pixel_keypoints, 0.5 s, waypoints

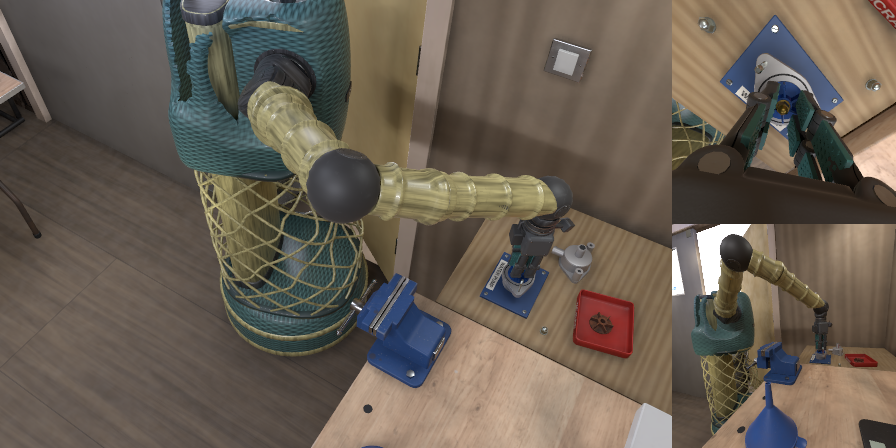R 423 95 1377, 1 63 77, -4 77 -63, 22. Base. Camera 1199, 0 -64 -77

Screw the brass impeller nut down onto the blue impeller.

R697511501683555496684566506
